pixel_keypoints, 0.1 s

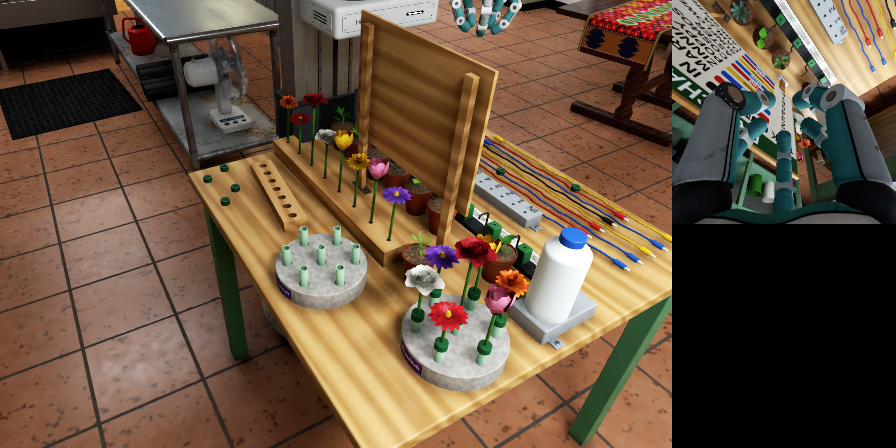R 280 -387 974, -2 79 61, 42 56 -71, 40, tips 0 -28 147, 27 -9 147, 17 23 147, -16 22 147, -27 -9 146. Base. Camera 1578, 1 -79 -61

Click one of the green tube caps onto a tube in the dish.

R670135537649220532666232538t500500500i500500500m500499500r500499500l500500500 B500500500
